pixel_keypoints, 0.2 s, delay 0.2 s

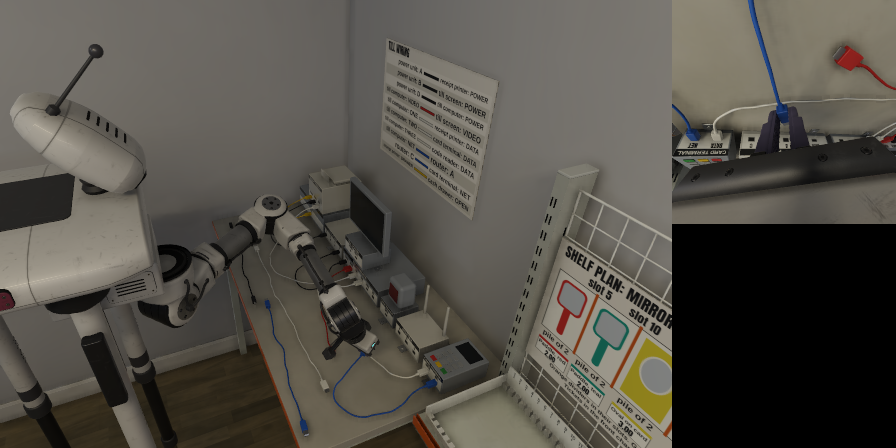R 79 349 1274, 27 58 77, -77 -35 53, 14. Base. Camera 1850, 0 -84 -55

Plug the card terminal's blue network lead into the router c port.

R534662509549696502545689499
